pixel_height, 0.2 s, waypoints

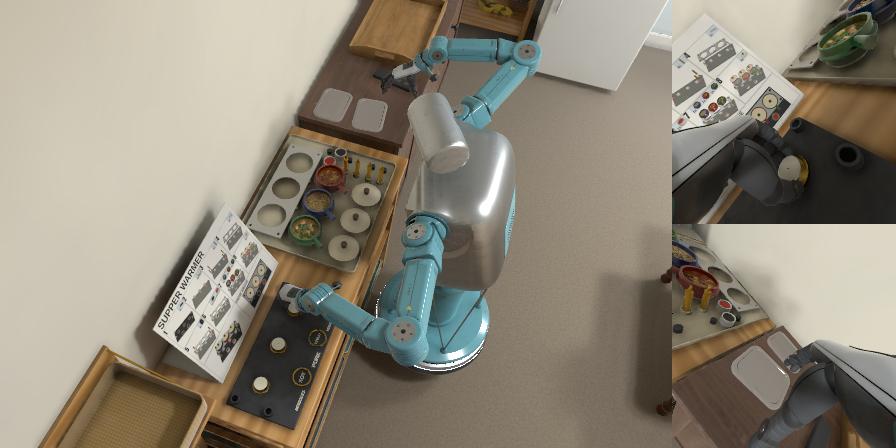R 273 1404 1546, 0 100 0, -98 0 17, 96, tips 15 -12 123, 21 106 124, 4 106 125. L -83 1546 754, 0 100 0, 82 0 -57, 32, tips 14 -20 124, 24 -67 125, 6 -66 125. Base. Camera 1579, 2 82 57, 100 -3 0

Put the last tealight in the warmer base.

R399091175t500500500i500500500 L293305034500500500501t499501500i500499500m500499500 B500500500
